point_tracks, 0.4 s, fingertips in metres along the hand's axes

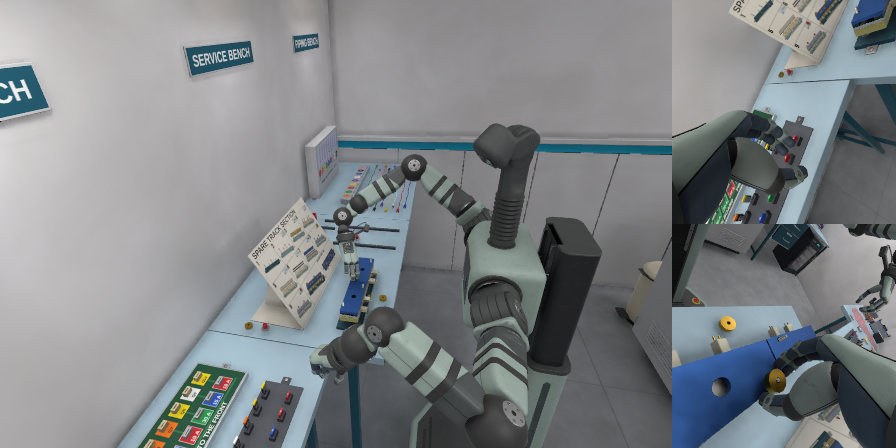R 60 175 1259, 6 88 48, 13 47 -88, 30, tips 12 18 104, 20 61 105, 6 61 105, -8 34 55. L -12 343 816, 6 88 48, 76 27 -59, 24, tips 13 -21 104, 19 -57 105, 5 -57 105, -8 -34 55. Base. Camera 842, -6 -88 -48
0: (350.9, 243.9, 1.202)
1: (351.0, 269.0, 1.281)
2: (353.5, 277.5, 1.237)
3 thumb: (0.012, 0.018, 0.104)
4 index: (0.020, 0.061, 0.105)
5 middle: (0.006, 0.061, 0.105)
6 ring: (-0.008, 0.034, 0.055)
10: (325.7, 336.4, 0.759)
11: (337.0, 380.1, 0.803)
12: (322.5, 370.1, 0.829)
13 thumb: (0.013, -0.021, 0.104)
14 index: (0.019, -0.057, 0.105)
15 middle: (0.005, -0.057, 0.105)
16 ring: (-0.008, -0.034, 0.055)
base: (0.000, 0.000, 0.000)

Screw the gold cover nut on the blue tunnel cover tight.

0: (350.7, 243.8, 1.201)
1: (351.1, 269.6, 1.277)
2: (353.1, 276.7, 1.240)
3 thumb: (0.012, 0.022, 0.104)
4 index: (0.020, 0.057, 0.105)
5 middle: (0.006, 0.057, 0.105)
6 ring: (-0.008, 0.034, 0.054)
10: (325.6, 336.4, 0.759)
11: (337.0, 380.1, 0.803)
12: (322.4, 370.0, 0.829)
15 middle: (0.005, -0.057, 0.104)
